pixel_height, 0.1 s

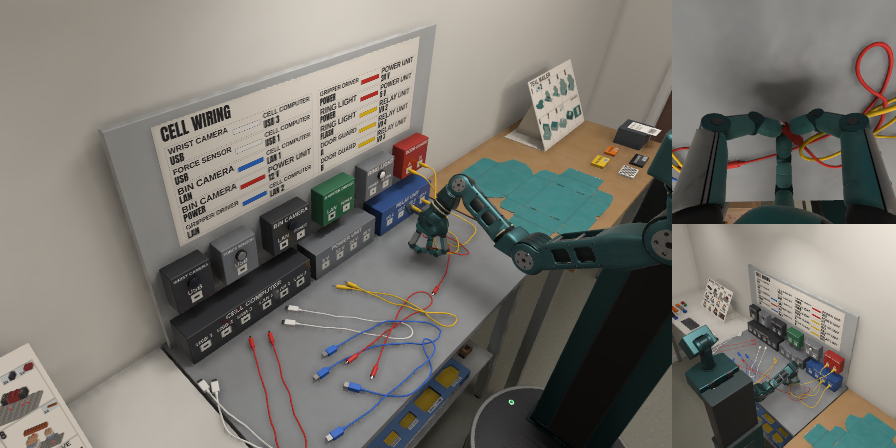R 291 947 1094, 0 100 0, 97 0 24, 9, tips 0 -12 134, 14 8 136, -9 5 134. Base. Camera 976, 1 61 79, 100 -1 0

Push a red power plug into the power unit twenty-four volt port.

R423247054500505500491t500510494i483490487m512493489 B500500500
